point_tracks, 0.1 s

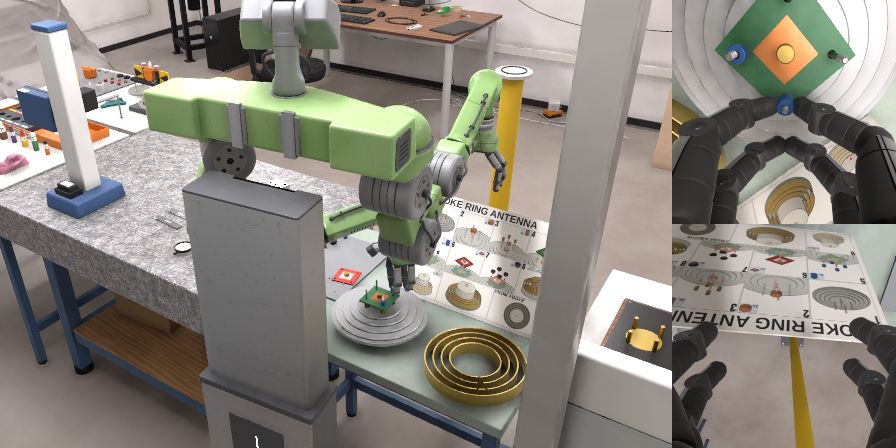R 370 -116 1761, 2 86 50, -88 -22 41, 100, tips 18 -58 146, 18 58 147, -18 58 147, -18 -58 147. L 167 163 1744, 2 86 50, -19 -49 85, 9, tips 18 13 146, 18 -12 146, -18 -5 146, -18 8 146. Base. Camera 1139, -2 -86 -50
0: (479.3, 136.7, 1.701)
1: (497.7, 183.4, 1.736)
2: (453.5, 174.6, 1.786)
3: (0.018, -0.058, 0.146)
4: (0.018, 0.058, 0.147)
5: (-0.018, 0.058, 0.147)
6: (-0.018, -0.058, 0.147)
10: (400.4, 246.7, 1.683)
11: (397.6, 282.4, 1.756)
12: (400.5, 288.7, 1.732)
13: (0.018, 0.013, 0.146)
14: (0.018, -0.012, 0.146)
15: (-0.018, -0.005, 0.146)
16: (-0.018, 0.008, 0.146)
base: (0.000, 0.000, 0.000)

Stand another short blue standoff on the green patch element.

0: (479.3, 136.4, 1.700)
1: (497.8, 183.1, 1.736)
2: (453.5, 174.4, 1.786)
3: (0.018, -0.058, 0.147)
10: (400.3, 250.2, 1.689)
11: (398.0, 286.5, 1.758)
12: (400.0, 290.9, 1.741)
13: (0.018, 0.009, 0.144)
14: (0.018, -0.006, 0.144)
15: (-0.018, 0.002, 0.143)
16: (-0.018, 0.002, 0.143)
